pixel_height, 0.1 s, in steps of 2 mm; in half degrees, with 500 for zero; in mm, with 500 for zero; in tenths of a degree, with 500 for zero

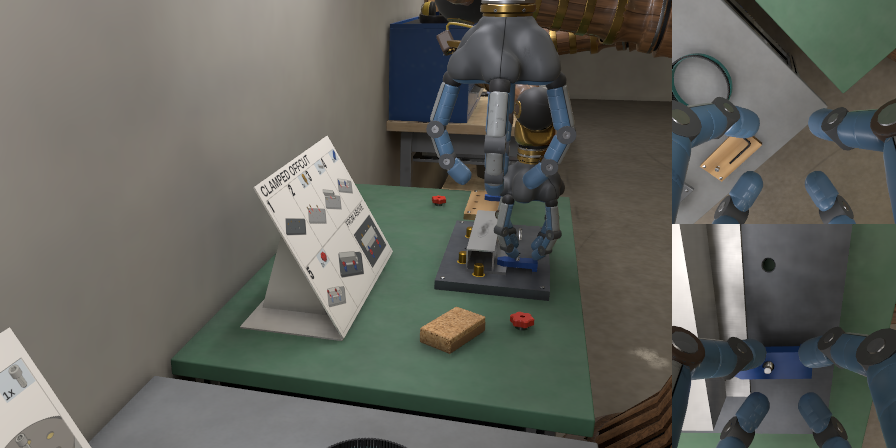R 380 510 1313, 0 100 0, 50 0 -87, 46, tips 0 -33 178, 31 -2 178, -2 33 178, -33 2 178. L 190 214 800, 0 100 0, 28 0 96, 60, tips 0 40 179, 40 0 179, 0 -40 179, -39 0 179. Base. Camera 1397, 0 33 94, 100 1 0

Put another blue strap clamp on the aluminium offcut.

R525230458500500500508t500496501i506501500m501504501r496499500 L496171592500500500499t500500500i500500500m500500500r499500500 B500500500
